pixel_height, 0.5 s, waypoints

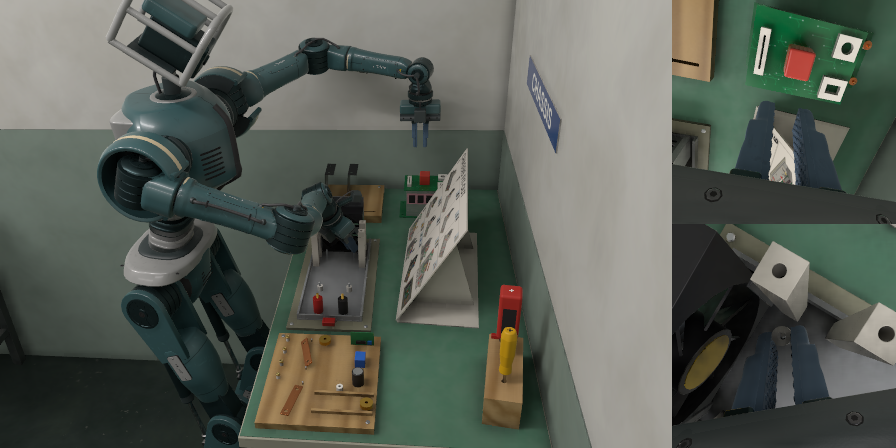R -1 956 1489, 38 88 29, 60 0 -80, 12. L 206 779 1746, 2 100 0, 99 -2 -12, 16. Base. Camera 995, -2 51 86, 100 4 0

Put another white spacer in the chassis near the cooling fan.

R351252016501500499496 L419141216500499500500 B500500500
